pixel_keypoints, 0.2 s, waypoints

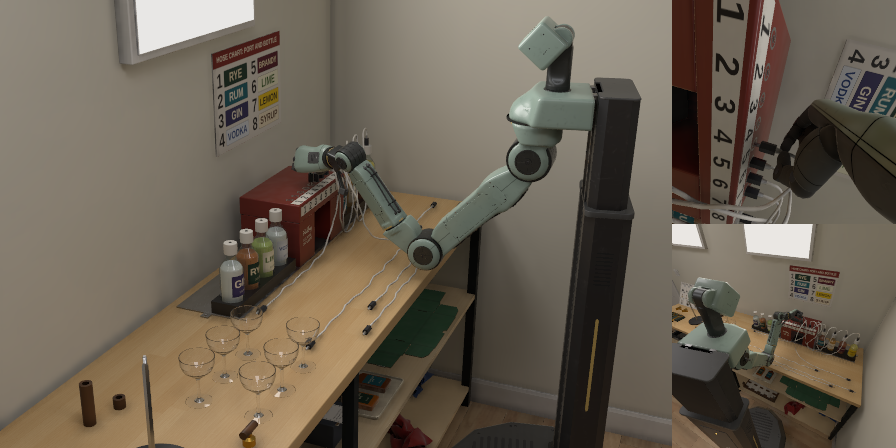R -79 -172 2833, 2 4 100, -100 -10 2, 0, tips 23 44 129, 25 63 132, 8 54 77, -14 52 68. Base. Camera 1125, 0 -93 -37

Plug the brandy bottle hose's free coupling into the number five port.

R472412501478419501469418501t501507497i501493496m500500500r500500500 B500500500
